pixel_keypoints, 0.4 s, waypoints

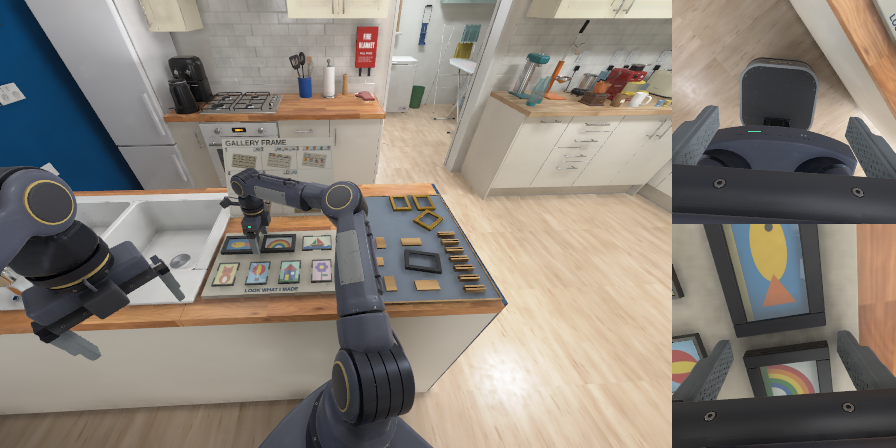R -259 56 831, -3 77 63, 4 -63 78, 90. L -307 148 377, 0 74 67, 64 -51 57, 110. Base. Head -50 42. Camera 644, 0 -74 -67

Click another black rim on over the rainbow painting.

R426478489428538494435504492 L249570500344598500251691500 B500500500 E500500
